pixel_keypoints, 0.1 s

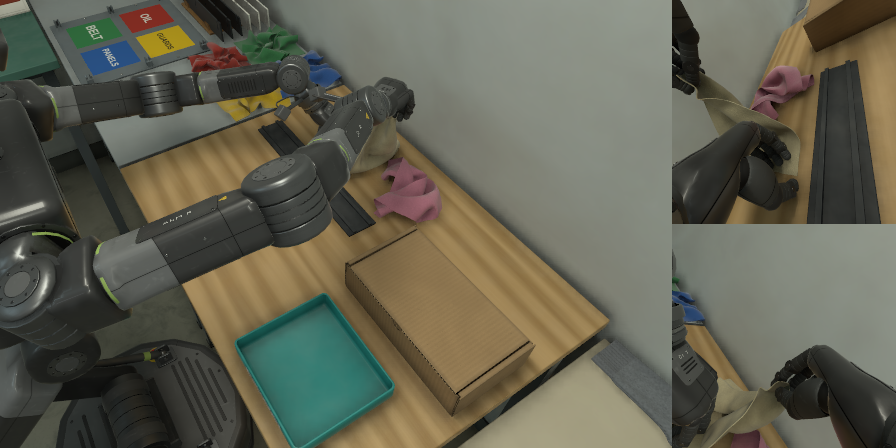R 110 -233 1099, 20 31 93, 42 -89 21, 0, tips 17 48 121, 27 55 126, 4 52 124, -13 48 122, -28 50 110. L 3 -155 1222, 2 66 75, -93 -27 26, 26, tips 15 -26 124, 21 -68 125, 4 -67 125, -12 -68 122, -27 -70 109. Base. Camera 841, 0 -65 -76

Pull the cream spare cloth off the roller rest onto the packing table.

R544289500t502522488i493483492m501493497r500500500 L500342502491399502510407501t500500500i500500501m500499500r500500500l500499500 B500500500
